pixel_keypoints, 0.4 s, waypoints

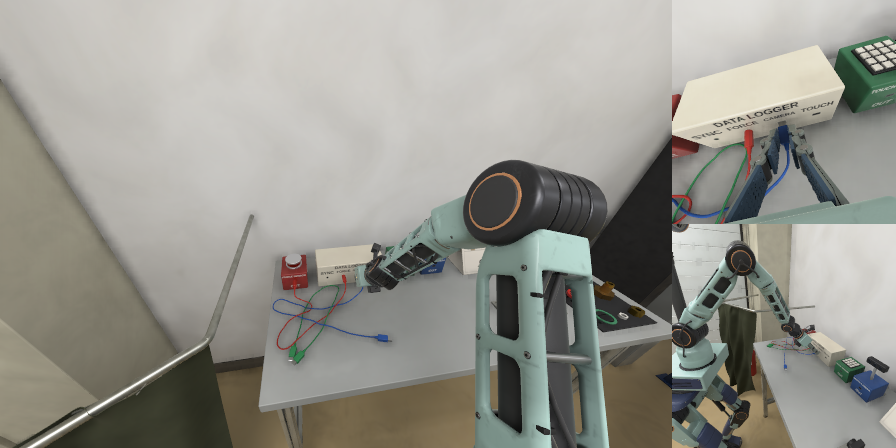R 95 197 826, -10 27 96, 99 -9 13, 16. Base. Camera 657, 0 -86 -52

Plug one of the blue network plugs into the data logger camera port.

R532574505522577505527576503 B500500500
